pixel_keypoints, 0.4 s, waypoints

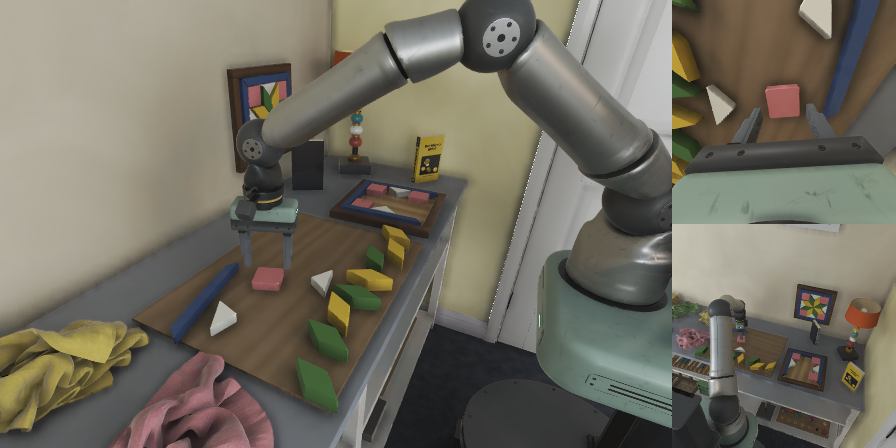R -128 68 709, -4 89 46, -100 -6 3, 63. Base. Camera 446, 3 -89 -46

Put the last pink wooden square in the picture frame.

R429485517 B500500500
